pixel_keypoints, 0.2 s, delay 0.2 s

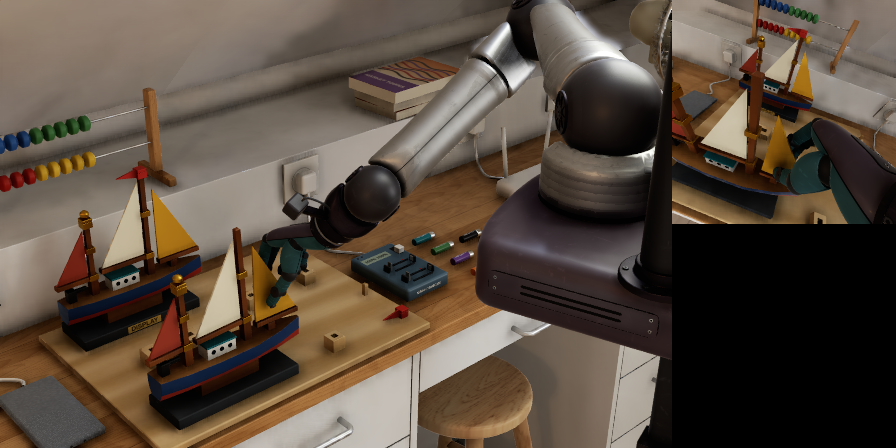R -97 104 1485, -31 92 24, -62 -39 68, 1, tips 15 39 125, 24 54 126, 6 55 125, -10 42 56, -22 41 51. Base. Camera 891, -1 -90 -45

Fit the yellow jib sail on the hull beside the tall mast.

R458493500440613497426597504t500492500i500508500m500508500r500499506l500498505 B500500500
